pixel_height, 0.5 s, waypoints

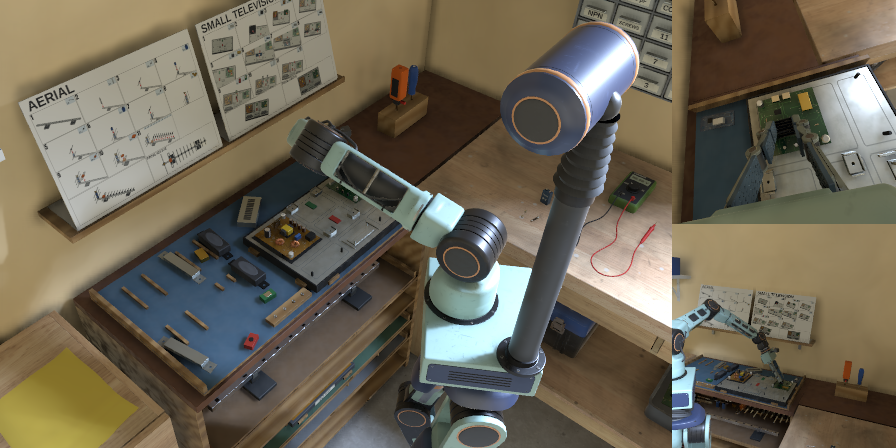R 45 1216 1528, 37 82 43, 75 0 -66, 29. Base. Camera 1299, 1 68 74, 100 -1 0

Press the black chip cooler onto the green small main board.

R344176081500500500471 B500500500
